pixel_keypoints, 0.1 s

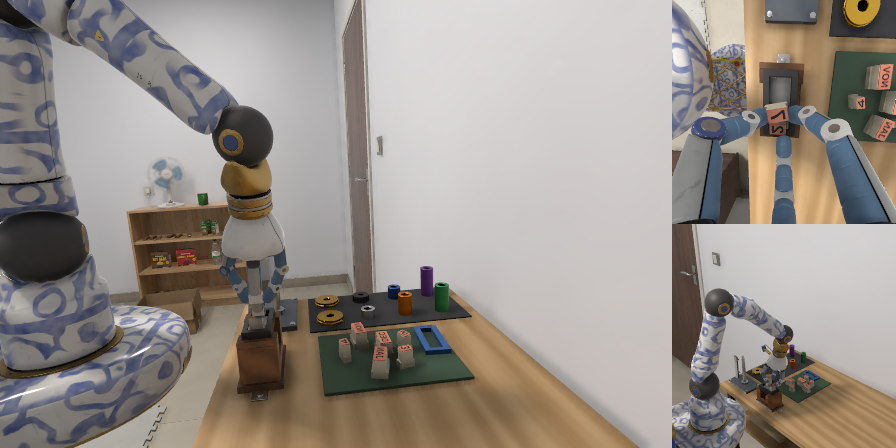R -119 117 555, -1 90 43, 93 17 -33, 27, tips 0 -26 147, 16 2 149, -20 11 149. Base. Camera 340, -6 -98 -18

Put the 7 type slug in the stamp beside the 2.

R417508499415607495433613504t500504499i496494497 B500500500
